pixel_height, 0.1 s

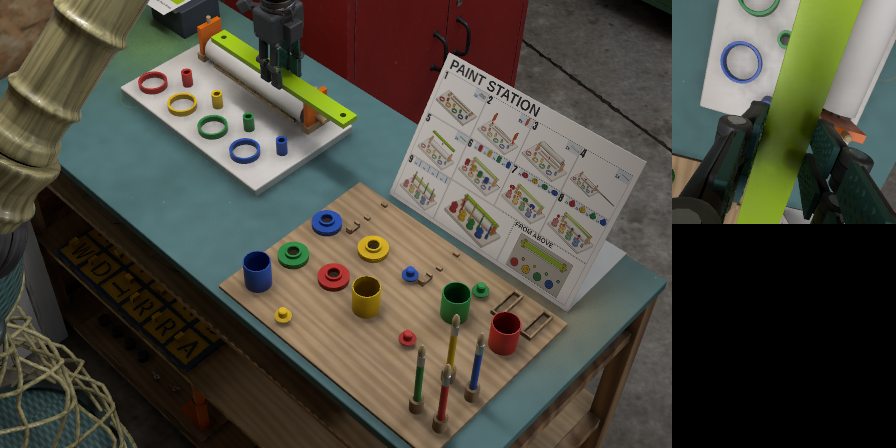R -105 1198 1504, 0 100 -1, 71 1 71, 36. Base. Camera 1407, 0 73 68, 100 0 0

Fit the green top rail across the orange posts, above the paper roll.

R272054204501500500465 B500500500
